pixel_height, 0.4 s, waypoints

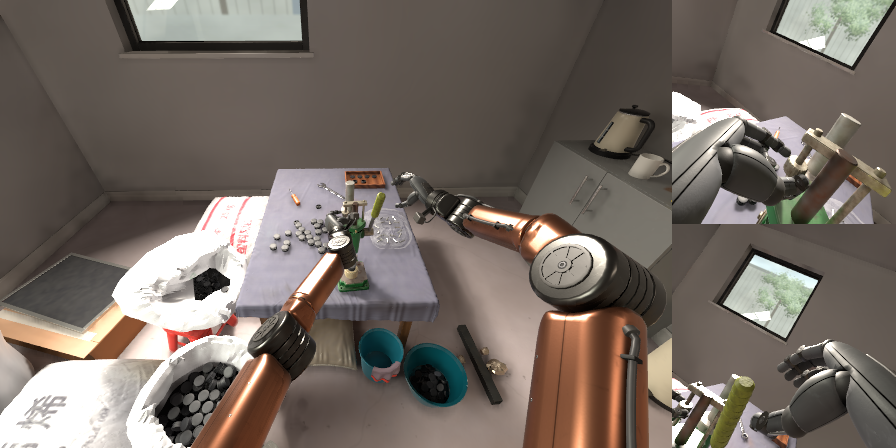R 171 417 671, -54 64 54, -10 -69 72, 50, tips 12 8 105, 18 71 105, 3 71 105, -10 72 102. L 29 549 754, 53 23 82, 84 0 -54, 14, tips 12 -23 105, 12 -62 105, 6 -36 62, -8 -34 55. Camera 880, 0 62 79, 100 0 0

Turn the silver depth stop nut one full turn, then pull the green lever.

R396193463500501501501t500500500i500500500m500500500r500500500 L343214331500499500486t503476491i504525492m500500498r500500498
